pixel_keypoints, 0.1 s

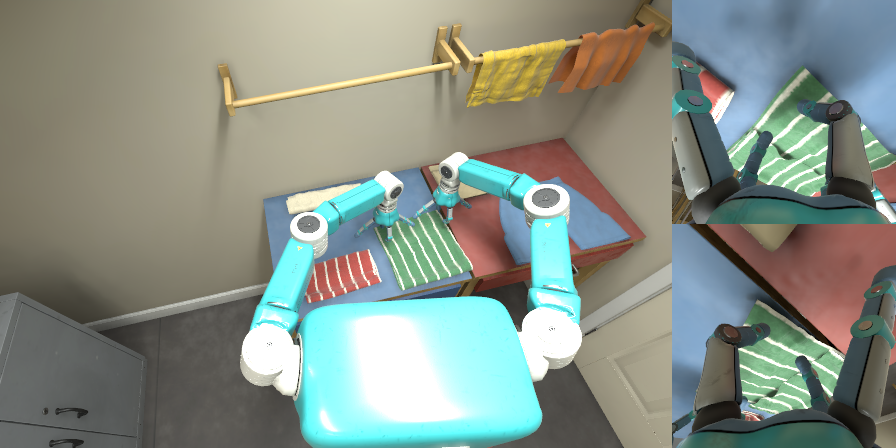R 362 -35 1229, 5 63 77, 19 75 -63, 44, tips 0 -29 123, 97 0 108, 0 29 123, -96 0 108. L 164 27 1204, 6 64 76, -20 -74 64, 43, tips 0 28 123, 96 0 108, 0 -28 123, -96 0 109. Base. Camera 1868, -5 -56 -83

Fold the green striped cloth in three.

R609448505599471505604490514t500500500i500500500m500500500r500500500 L548475505544498505548517514t500501500i500500500m500500500r499500499 B500500500
